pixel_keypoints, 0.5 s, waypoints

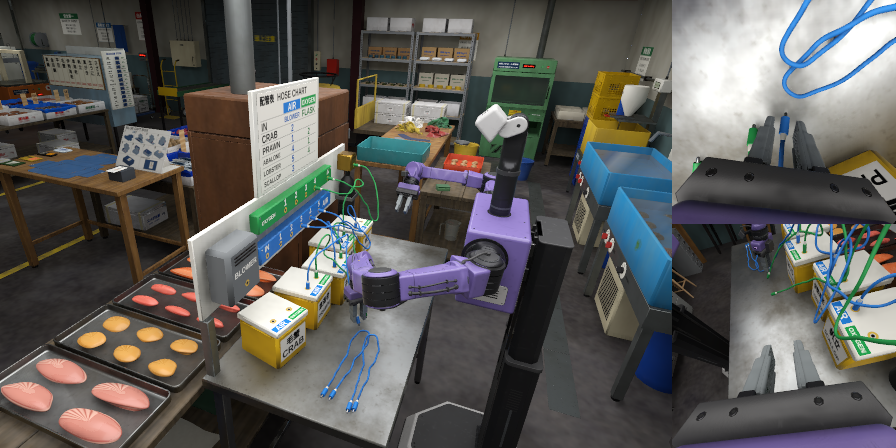R 287 -63 1791, -37 86 -35, -89 -22 40, 28. L 77 322 1423, -2 91 42, -90 17 -40, 28. Base. Camera 929, 3 -90 -43

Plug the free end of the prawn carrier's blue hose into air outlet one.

R572443500 L522591498518636502524633495 B500500500
